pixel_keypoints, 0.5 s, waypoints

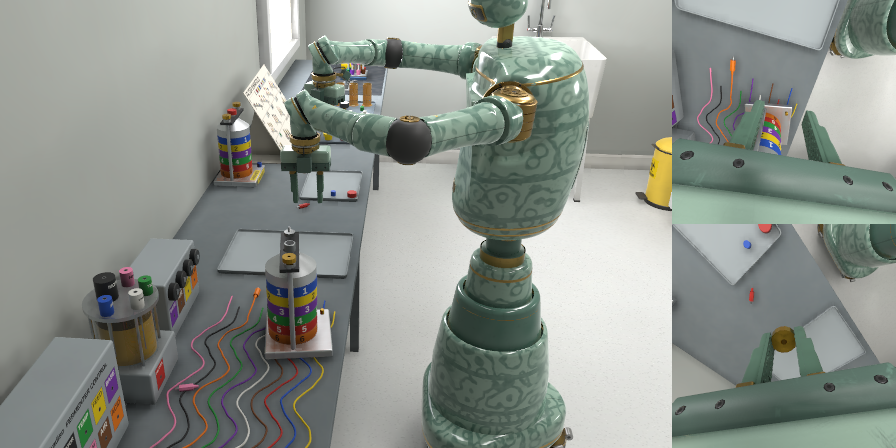R -32 -286 1964, 1 90 44, 84 23 -49, 25. L -66 -63 1591, 3 90 43, 100 1 -8, 46. Base. Camera 920, -1 -89 -45

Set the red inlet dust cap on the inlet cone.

R487291500485351497491353503 L480406616492467622470473603 B500500500
